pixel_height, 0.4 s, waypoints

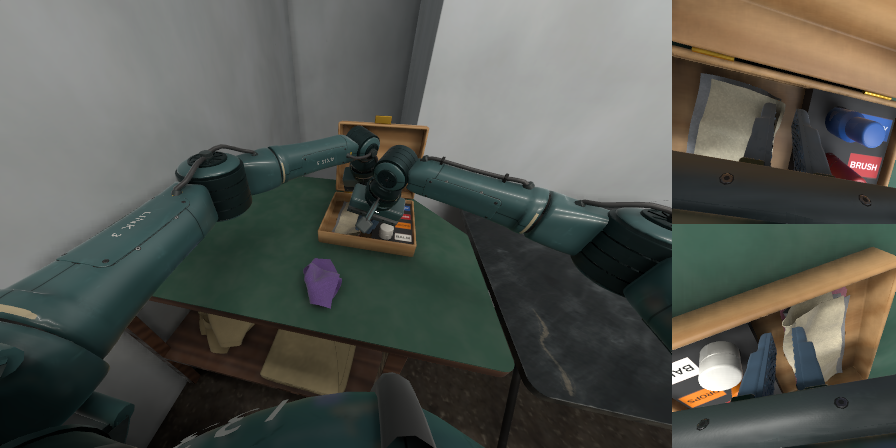R 71 360 435, -15 92 36, -95 -24 21, 17. L 95 363 555, 19 92 34, 97 -12 -22, 17. Base. Head 13 39. Camera 405, 0 63 78, 100 0 0

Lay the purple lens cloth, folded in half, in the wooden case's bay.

R365220064499500501500 L368195062500499501500 B500500500 E501500
